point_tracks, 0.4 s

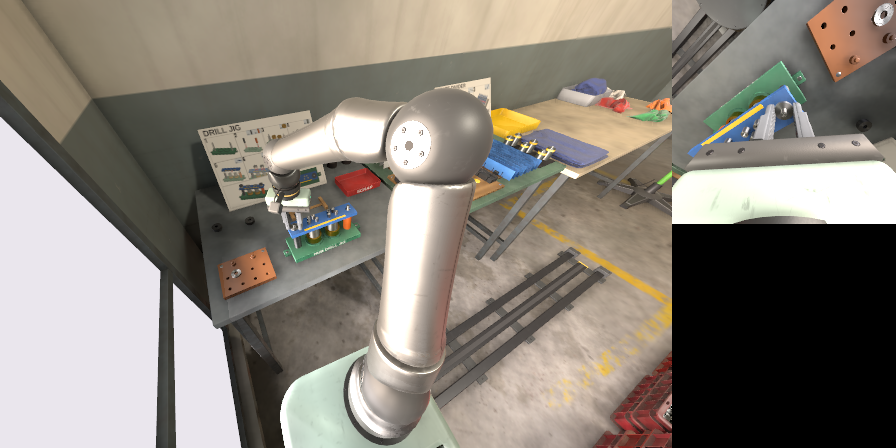R -124 3 667, 0 70 72, -100 -3 3, 25. Base. Head -22 46. Camera 599, 0 -69 -72
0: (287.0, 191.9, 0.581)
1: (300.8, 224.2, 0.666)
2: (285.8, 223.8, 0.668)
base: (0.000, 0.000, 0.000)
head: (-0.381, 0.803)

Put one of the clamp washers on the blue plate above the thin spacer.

0: (287.0, 191.9, 0.581)
1: (302.9, 224.3, 0.666)
2: (283.6, 223.7, 0.668)
head: (-0.379, 0.803)
